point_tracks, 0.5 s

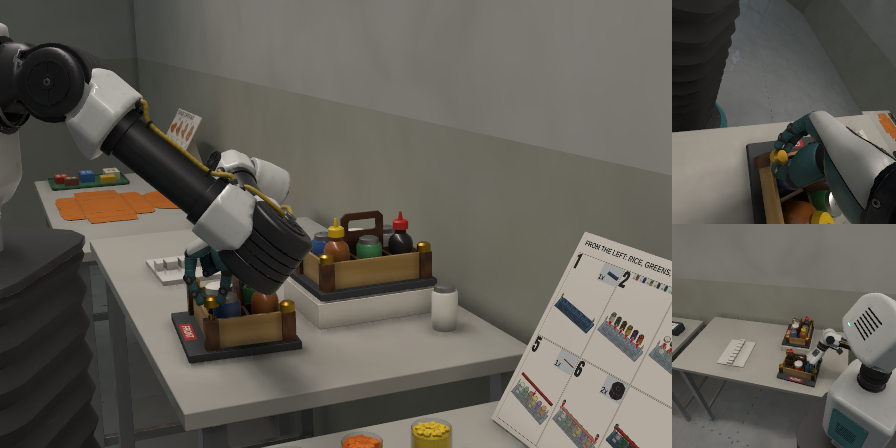R -215 124 1566, 3 97 22, -93 -6 35, 19, tips 15 27 124, 25 61 126, 7 62 126, -10 43 56, -22 42 51. Base. Camera 1431, -2 -97 -23
0: (204.9, 227.0, 1.539)
1: (219.2, 296.3, 1.559)
2: (199.0, 294.4, 1.573)
3: (0.015, 0.027, 0.124)
4: (0.025, 0.061, 0.126)
5: (0.007, 0.062, 0.126)
6: (-0.010, 0.043, 0.056)
7: (-0.022, 0.042, 0.051)
base: (0.000, 0.000, 0.000)

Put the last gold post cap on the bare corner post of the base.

0: (204.5, 237.6, 1.544)
1: (215.0, 306.2, 1.567)
2: (202.5, 304.9, 1.576)
3: (0.017, 0.044, 0.119)
4: (0.022, 0.051, 0.123)
5: (0.006, 0.055, 0.123)
6: (-0.011, 0.043, 0.055)
